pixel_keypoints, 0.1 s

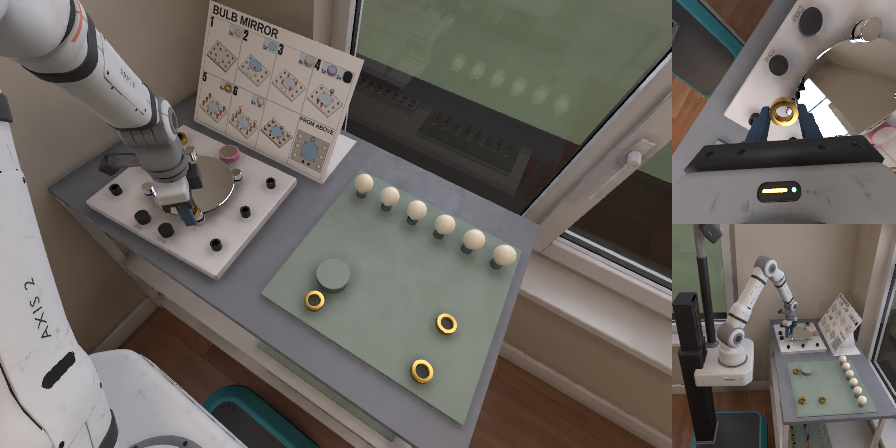R -298 -27 695, -7 56 83, -28 -81 52, 39. Base. Camera 671, 8 -56 -82

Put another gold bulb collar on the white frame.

R309402516331469528331458499 B500500500
